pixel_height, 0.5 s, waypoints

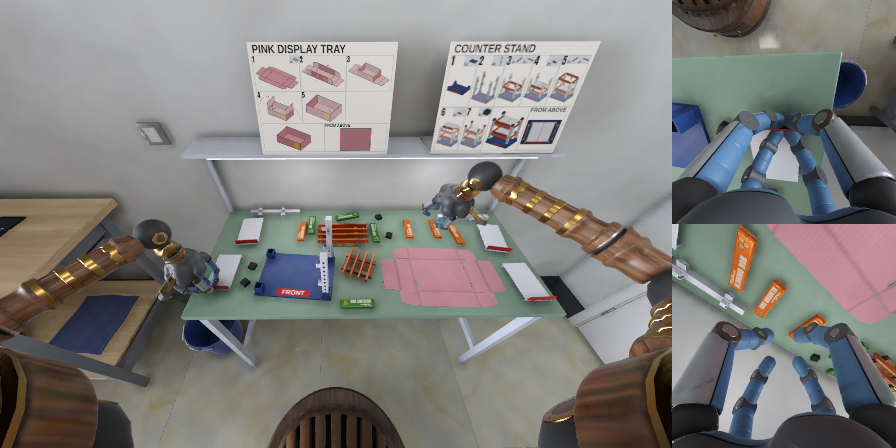R 404 614 648, -4 91 41, -99 -9 10, 47, tips 0 -33 179, 32 0 178, 0 33 179, -33 0 179. L -456 732 397, 13 99 -1, -72 9 -69, 6, tips 0 13 178, 12 1 178, -1 -12 178, -12 -1 177. Base. Head 0 46. Camera 765, 0 72 70, 100 0 0

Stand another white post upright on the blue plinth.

R460206094513558526501i499500501m500500500r500500499 L208285033500500500494t498491495i487494493m503517490r518504489 B500500500
